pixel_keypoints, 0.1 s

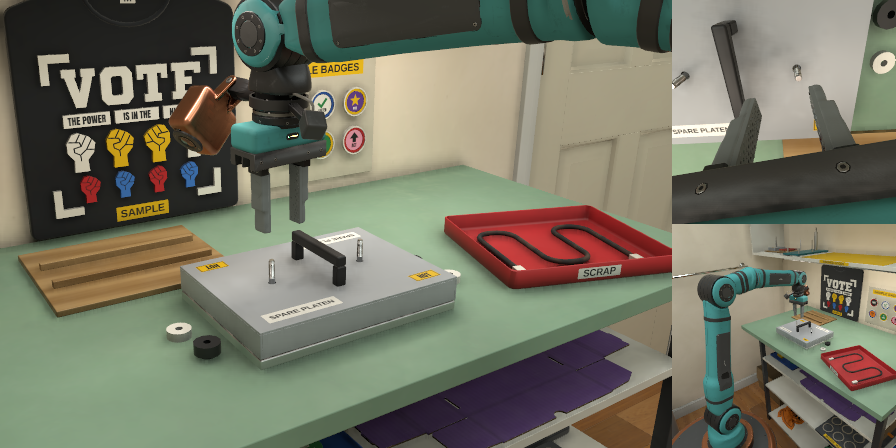R -69 -8 914, -2 94 34, -72 23 -65, 44. Camera 432, 2 -94 -34

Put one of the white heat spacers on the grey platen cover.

R395370471415504478381527467
